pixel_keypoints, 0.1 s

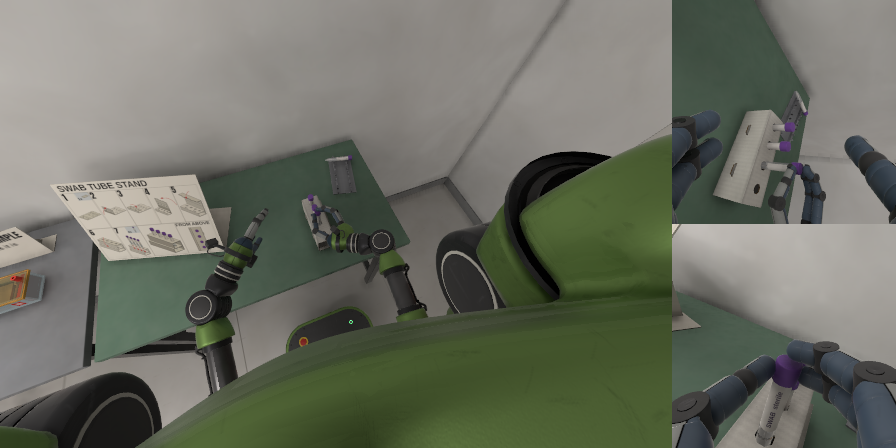R -59 -33 775, -65 -65 39, 69 -72 -4, 11, tips 0 -14 145, 12 11 145, -12 17 146. L -219 9 674, 17 -58 80, 42 -69 -59, 93, tips 0 56 146, 12 -55 146, -12 -54 147. Base. Camera 832, 0 -45 -89

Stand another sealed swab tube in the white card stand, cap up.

R505525533480493531484486532t500503499i500500500m500494498 L402546500428484504419521496t500501500i500500500m500500500 B500500500
